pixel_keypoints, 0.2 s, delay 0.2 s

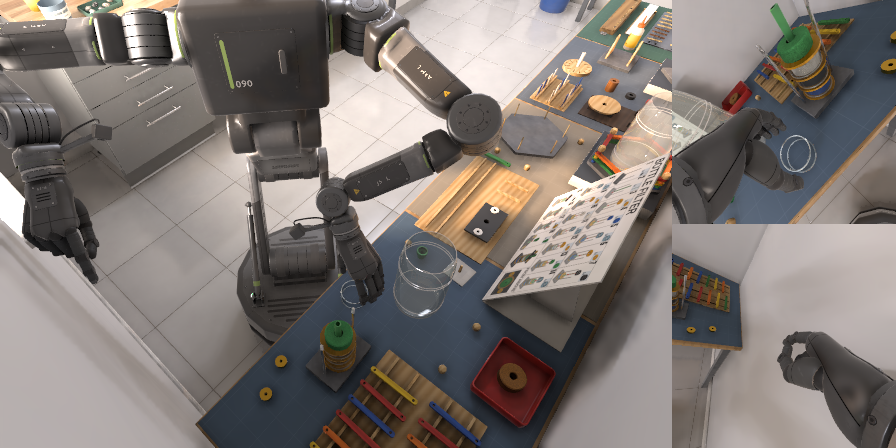R -423 50 704, 7 73 68, 29 64 -71, 0, tips 32 78 95, 29 110 122, 6 40 64, -10 37 59, -22 37 54. L 42 139 945, 2 61 79, -52 -67 53, 78, tips 15 0 125, 22 -93 126, 4 -93 125, -13 -93 122, -28 -94 107. Base. Camera 893, -2 -61 -79

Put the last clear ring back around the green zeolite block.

R217462500t500500500i500500500m500500501r500500500l500500501 L518556518507575514528620518t500500500i500499500m500500500r500500500l500500500 B500500500
